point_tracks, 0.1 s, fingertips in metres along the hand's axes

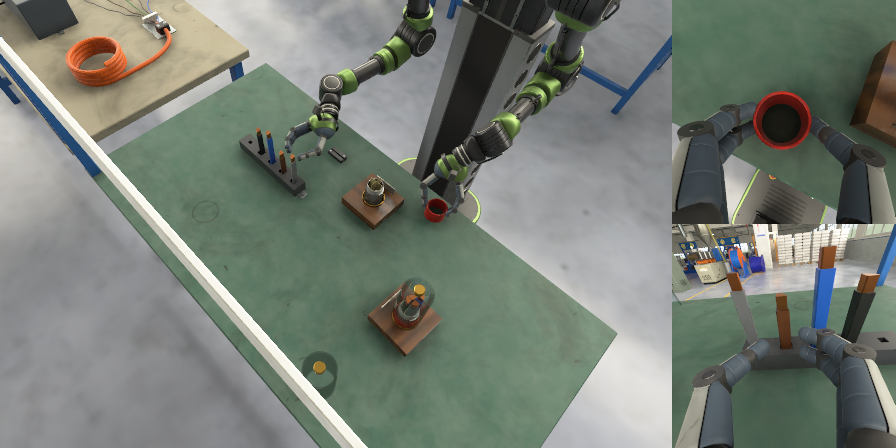R -118 -214 1234, -69 70 -19, -72 -61 33, 31, tips 0 -25 145, 12 24 147, -12 24 146. L 290 -51 1204, -26 88 39, -92 -35 18, 52, tips 0 33 144, 12 -36 146, -12 -35 146. Base. Camera 1039, 3 -51 -86
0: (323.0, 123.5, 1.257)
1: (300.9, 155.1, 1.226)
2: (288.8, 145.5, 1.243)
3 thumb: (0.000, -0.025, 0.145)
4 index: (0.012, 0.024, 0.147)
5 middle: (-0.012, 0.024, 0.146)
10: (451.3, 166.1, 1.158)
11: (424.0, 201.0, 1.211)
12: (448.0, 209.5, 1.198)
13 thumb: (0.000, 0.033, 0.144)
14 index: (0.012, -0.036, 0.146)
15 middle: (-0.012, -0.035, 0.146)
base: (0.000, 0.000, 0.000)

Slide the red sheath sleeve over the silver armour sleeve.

0: (323.0, 123.5, 1.257)
1: (300.9, 155.1, 1.226)
2: (288.9, 145.5, 1.243)
10: (451.3, 166.1, 1.158)
11: (426.5, 201.9, 1.209)
12: (445.5, 208.6, 1.199)
13 thumb: (0.000, 0.009, 0.138)
14 index: (0.012, -0.014, 0.141)
15 middle: (-0.012, -0.014, 0.142)
